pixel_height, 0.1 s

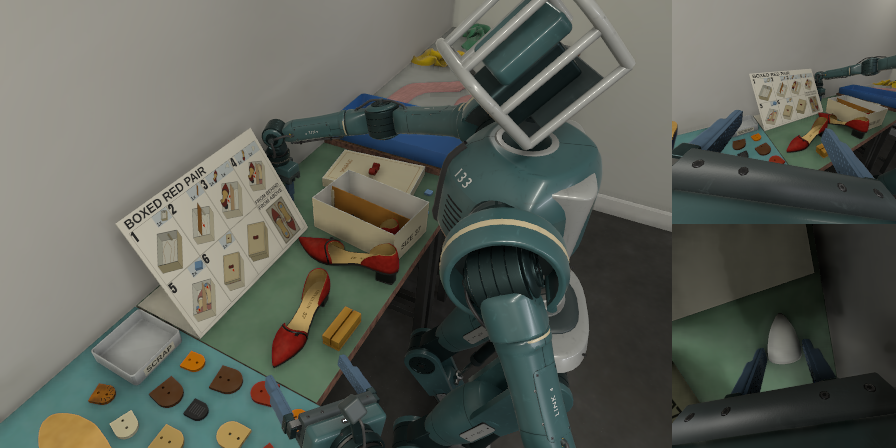R -185 912 1225, 0 100 0, -82 0 57, 50. L -59 660 444, -48 7 88, 86 24 45, 110. Base. Camera 924, -2 64 77, 100 3 0

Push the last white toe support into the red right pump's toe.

R281196007501500499497 L308374264 B500500500
